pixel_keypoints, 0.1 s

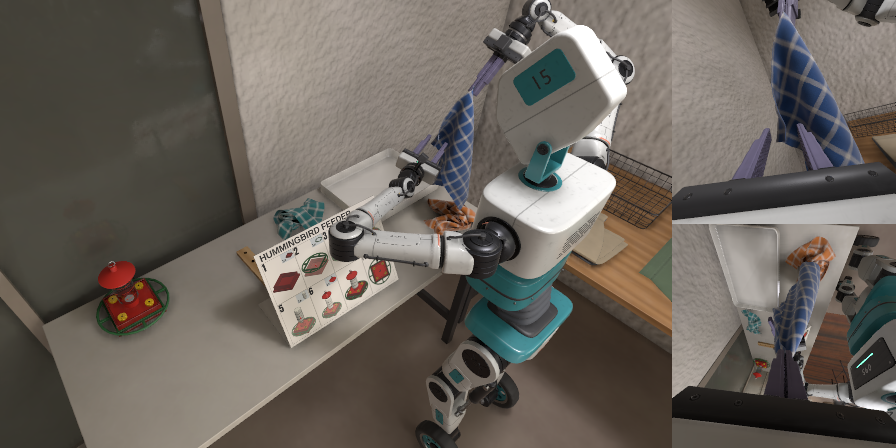R 414 -399 1287, -55 76 36, 57 65 -51, 2. L 327 -265 1410, 52 -62 58, 84 49 -22, 48. Base. Camera 1120, 0 -72 -69

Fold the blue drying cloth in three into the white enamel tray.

R664246500635298498638301502 L583408500 B500500500
